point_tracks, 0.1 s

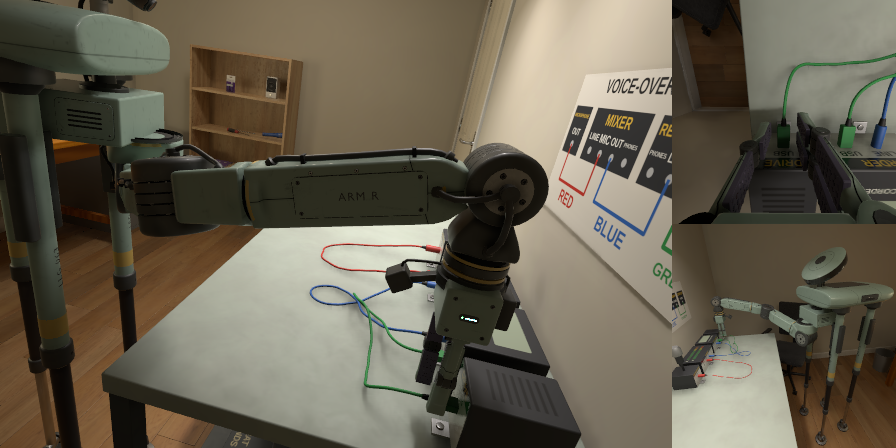R 118 188 450, -14 92 36, 21 -33 92, 32. Base. Camera 381, 14 -92 -36
0: (463.4, 296.2, 0.408)
1: (437.3, 401.0, 0.426)
2: (435.6, 369.0, 0.475)
base: (0.000, 0.000, 0.000)

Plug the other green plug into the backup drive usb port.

0: (448.1, 269.2, 0.401)
1: (422.2, 376.8, 0.420)
2: (422.1, 346.9, 0.468)
